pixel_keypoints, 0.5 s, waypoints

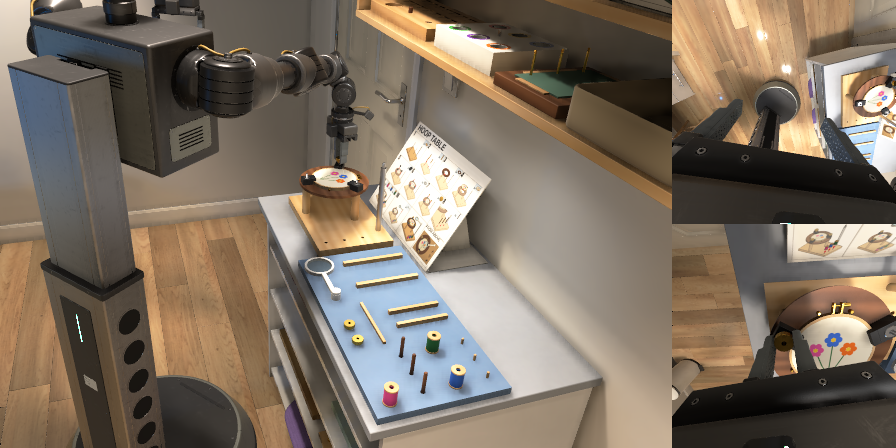R 14 -205 1890, -4 86 50, 48 46 -75, 25. L -432 -508 1700, -5 87 50, 99 11 -9, 110. Base. Camera 930, 5 -86 -50

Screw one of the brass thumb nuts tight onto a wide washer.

R505344500499394503508405497 L341158500 B500500500
